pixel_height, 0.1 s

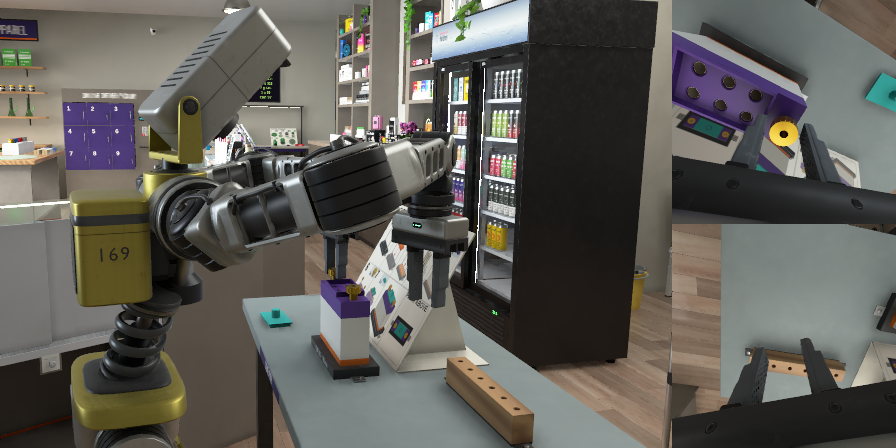R 136 258 937, 0 100 0, -60 0 80, 37. L 2 312 1325, 0 100 0, -47 0 88, 37. Base. Camera 479, 0 16 99, 100 -1 0

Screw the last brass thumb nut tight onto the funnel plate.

R426294222 L334269167499460500500
